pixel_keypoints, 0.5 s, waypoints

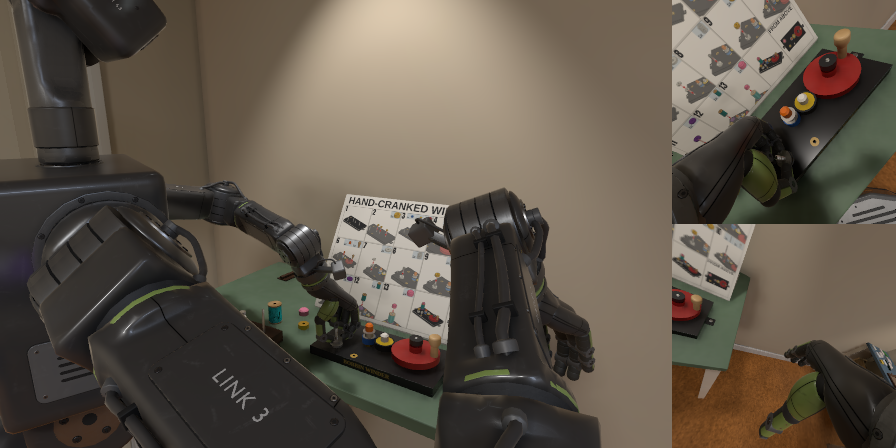R 217 179 498, 0 97 24, 84 -13 52, 96, tips 15 -12 123, 21 106 124, 4 106 125, -13 107 122, -28 104 102. L 0 240 860, -10 99 7, -77 -4 -63, 9, tips 18 -29 107, 18 -62 107, 6 -45 64, -10 -42 58, -22 -41 52. Base. Camera 1264, -1 -97 -24

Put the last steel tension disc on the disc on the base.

R695583500t500500500i500500500r500500500l500500500 L505590500495679504502677497t500497497i501504500m500500500r500500500l501500500 B500500500
